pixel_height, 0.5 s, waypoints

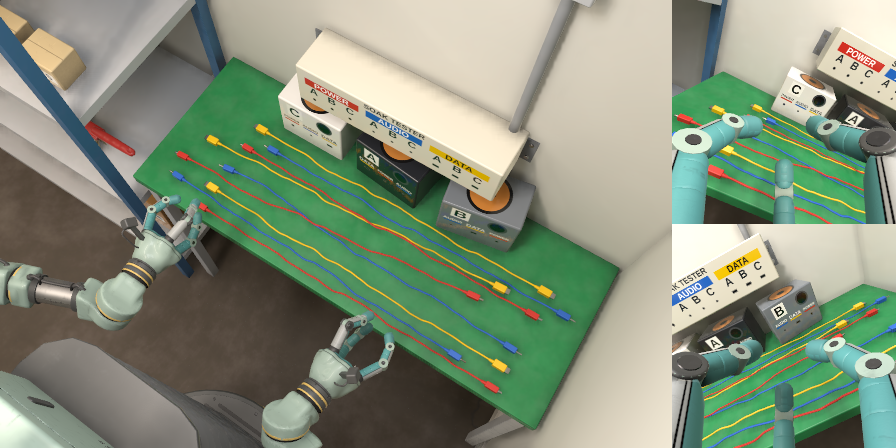R 28 1182 273, 65 16 74, 34 81 -48, 44, tips 0 -30 146, 26 15 147, -26 15 147. L -336 1181 520, 45 16 88, 57 -81 -14, 44, tips 0 30 147, 26 -15 146, -26 -15 146. Base. Camera 1372, -3 93 38, 100 3 0

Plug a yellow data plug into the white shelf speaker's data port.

R373327189500500500501t500500500i500500499m500500499 L188207190500500500501t500500500i500500500m500500500 B617490472
